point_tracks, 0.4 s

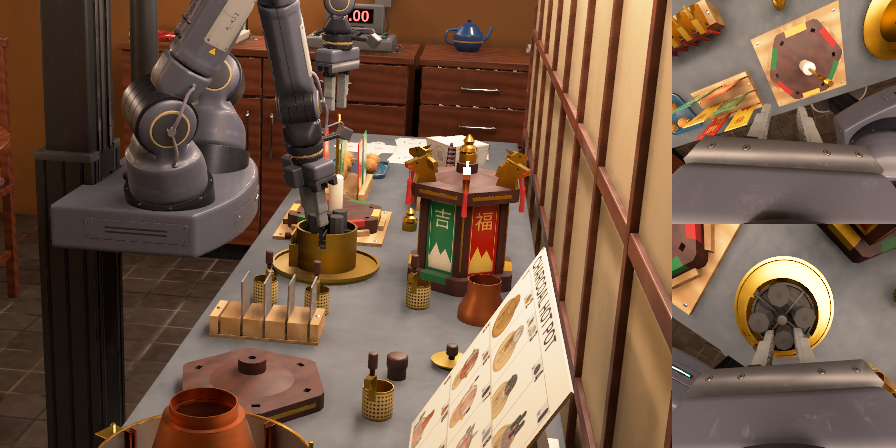R -37 -13 1961, 14 90 40, 59 25 -76, 28. L -1 -264 2274, -4 96 28, -54 22 -81, 37. Base. Camera 651, 4 -96 -28
0: (305.9, 157.1, 1.912)
1: (307.9, 213.1, 1.979)
2: (322.6, 219.4, 1.942)
10: (336.8, 47.4, 2.240)
11: (327.6, 104.2, 2.251)
12: (341.6, 101.0, 2.297)
base: (0.000, 0.000, 0.000)

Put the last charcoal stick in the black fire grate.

0: (306.0, 157.8, 1.913)
1: (305.7, 213.0, 1.985)
2: (325.1, 221.2, 1.937)
10: (336.6, 47.3, 2.240)
11: (329.1, 103.8, 2.256)
12: (339.9, 101.2, 2.291)
